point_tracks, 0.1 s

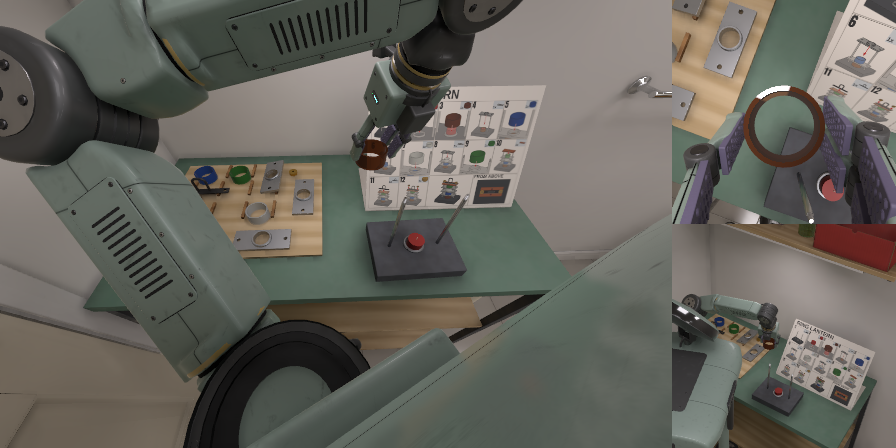R 68 -138 401, -17 25 95, 92 -30 24, 57. Base. Head -27 52. Camera 480, 0 -62 -79
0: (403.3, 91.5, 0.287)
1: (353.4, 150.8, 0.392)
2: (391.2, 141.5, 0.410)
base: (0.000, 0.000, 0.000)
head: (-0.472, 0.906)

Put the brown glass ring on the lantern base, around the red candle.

0: (443.4, 102.5, 0.268)
1: (383.0, 159.4, 0.377)
2: (420.4, 152.4, 0.389)
